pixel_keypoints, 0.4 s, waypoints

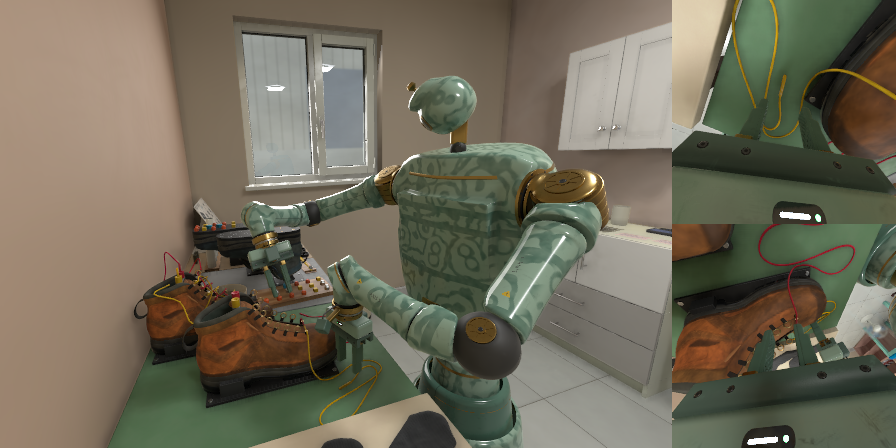R -142 175 805, 34 93 -13, 89 -27 36, 28. L 30 315 702, 3 97 24, -61 -17 77, 44. Base. Camera 1280, -3 -97 -22

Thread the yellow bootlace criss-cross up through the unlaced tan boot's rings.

L513647502509710489519724516
